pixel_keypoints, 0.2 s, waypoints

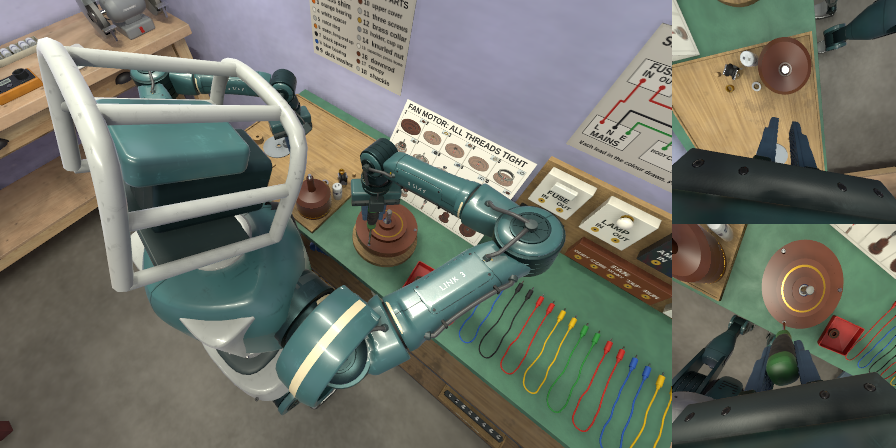R 94 -24 815, 3 52 85, 100 -3 -2, 29. L -123 -229 957, 3 51 86, -92 35 -18, 17. Base. Camera 928, -3 -52 -85

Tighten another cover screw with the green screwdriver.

R540438490532482491540482492 L452337500 B500500500
